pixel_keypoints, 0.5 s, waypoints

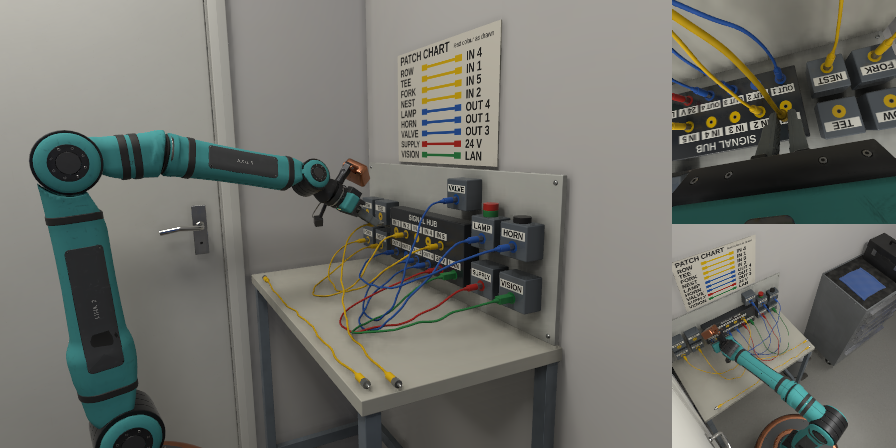R 103 -8 1297, 77 50 40, -38 -15 91, 12. Camera 406, -3 -98 -18

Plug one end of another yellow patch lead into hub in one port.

R503461499537495504534493495
